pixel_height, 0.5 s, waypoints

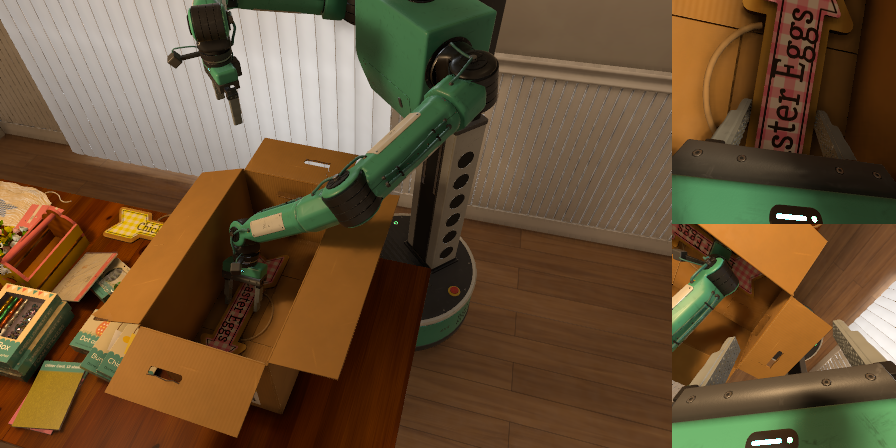R -280 688 1006, 0 100 0, -48 0 88, 110. L -289 1137 741, -15 87 -47, -95 0 30, 74. Camera 1160, -2 74 67, 100 3 0

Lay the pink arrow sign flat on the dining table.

R227105472 L241293065500500500490
